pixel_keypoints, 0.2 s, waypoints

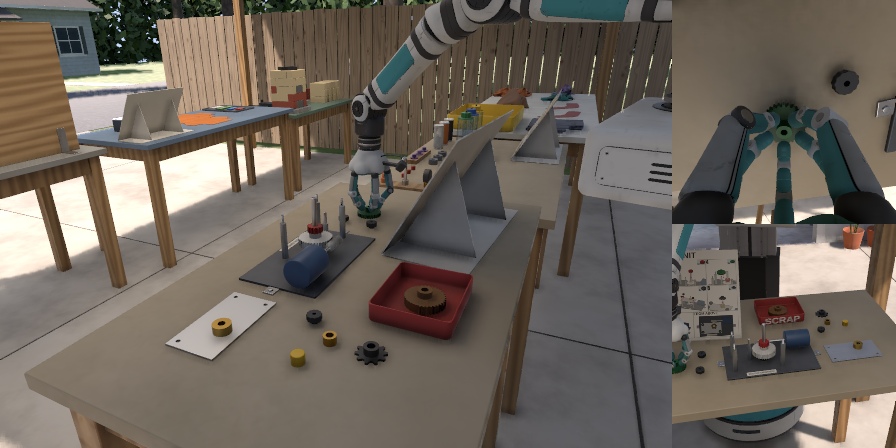R 89 -54 1218, 3 93 37, -100 -1 9, 29, tips 0 -22 147, 21 -7 147, 13 18 146, -13 18 147, -21 -7 146. Camera 438, -3 -93 -37

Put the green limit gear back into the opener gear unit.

R532406502539471502525470501t500505500i495502500m497496500r503496500l505501500
